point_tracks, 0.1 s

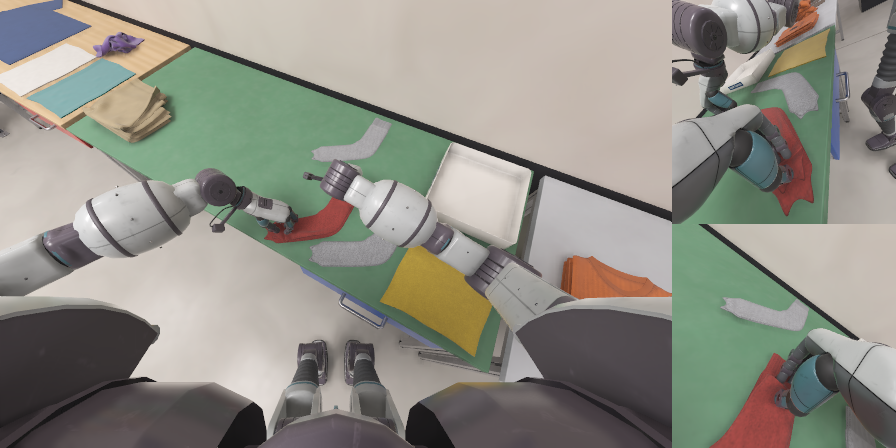R 40 -113 830, 0 45 89, 43 -81 41, 14, tips 21 40 153, 30 75 154, 6 75 154. L -182 16 764, 1 46 89, -99 10 -4, 12, tips 22 -42 153, 30 -74 155, 6 -74 154. Base. Head 0 63. Camera 1514, 0 -45 -89
0: (347.9, 170.2, 0.723)
1: (344.2, 195.4, 0.823)
2: (348.0, 188.4, 0.837)
3: (0.021, 0.040, 0.153)
4: (0.030, 0.075, 0.154)
5: (0.006, 0.075, 0.154)
10: (271.3, 209.5, 0.658)
11: (275.6, 228.3, 0.764)
12: (285.2, 227.3, 0.765)
13: (0.022, -0.042, 0.153)
14: (0.030, -0.074, 0.155)
15: (0.006, -0.074, 0.154)
base: (0.000, 0.000, 0.000)
head: (0.001, 1.099)

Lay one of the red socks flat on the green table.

0: (348.2, 169.5, 0.724)
1: (344.2, 195.2, 0.824)
2: (348.5, 187.3, 0.839)
3: (0.021, 0.037, 0.153)
4: (0.030, 0.078, 0.154)
5: (0.006, 0.079, 0.154)
10: (270.3, 209.5, 0.658)
11: (273.8, 228.4, 0.764)
12: (285.2, 227.3, 0.765)
13: (0.022, -0.038, 0.153)
14: (0.030, -0.078, 0.155)
15: (0.006, -0.078, 0.154)
